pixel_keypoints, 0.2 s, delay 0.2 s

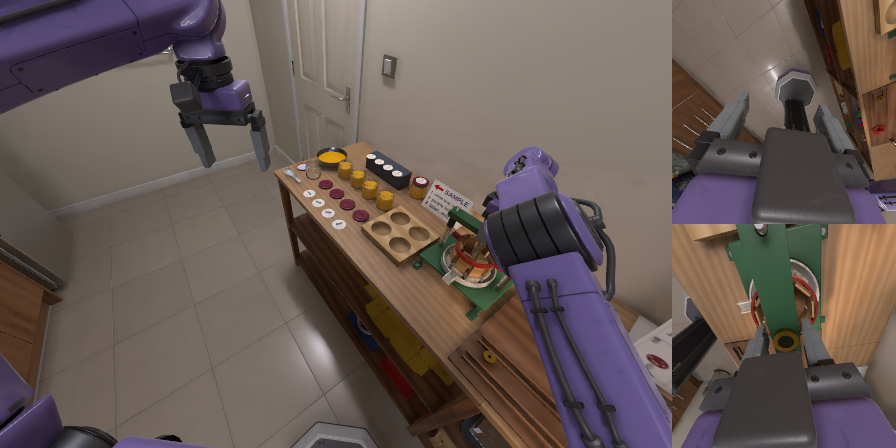R 425 26 677, 0 71 71, 83 -40 39, 48. L -178 -114 431, 0 70 71, 99 8 -8, 94. Base. Camera 708, 0 -70 -71

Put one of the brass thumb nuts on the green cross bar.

R674457483 L376292500 B500500500
